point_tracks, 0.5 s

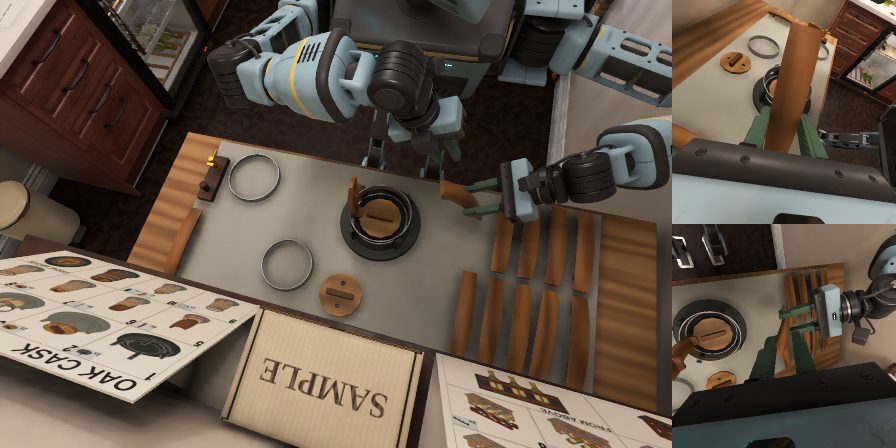R 199 -125 664, 55 37 75, 81 -4 -58, 23. L 275 -48 762, -76 15 63, 4 -96 28, 37. Base. Camera 929, -11 -35 -93
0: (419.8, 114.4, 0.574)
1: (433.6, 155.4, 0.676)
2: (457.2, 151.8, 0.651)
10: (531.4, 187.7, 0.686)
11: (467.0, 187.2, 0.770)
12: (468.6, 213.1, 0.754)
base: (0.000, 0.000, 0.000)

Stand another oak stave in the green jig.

0: (419.7, 114.8, 0.574)
1: (433.5, 155.7, 0.676)
2: (457.1, 152.1, 0.651)
10: (536.9, 181.9, 0.688)
11: (471.9, 178.0, 0.766)
12: (470.4, 198.5, 0.751)
